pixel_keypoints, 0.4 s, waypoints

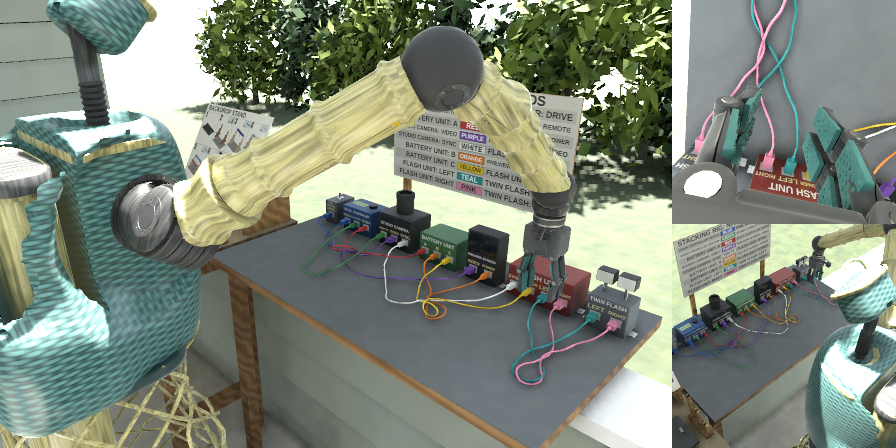R 452 138 1193, 3 92 39, -68 -26 69, 55. Base. Camera 739, -2 -92 -38

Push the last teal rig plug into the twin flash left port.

R681499482694584478657565486 B500500500
